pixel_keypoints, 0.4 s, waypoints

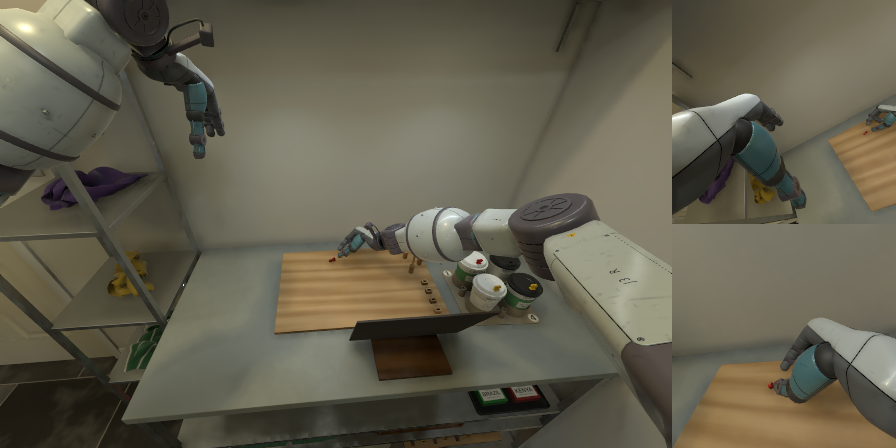R 23 103 1024, -73 58 36, 3 -51 86, 8, tips 21 38 153, 23 78 155, 9 55 93. L -277 -186 576, 0 81 58, 12 58 -81, 119, tips 22 14 152, 30 -130 154, 6 -130 154. Base. Camera 748, 0 -81 -58

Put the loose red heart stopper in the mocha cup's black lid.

R522518523500550509499542518t500500500i500501500m500500500 L355278501 B500500500
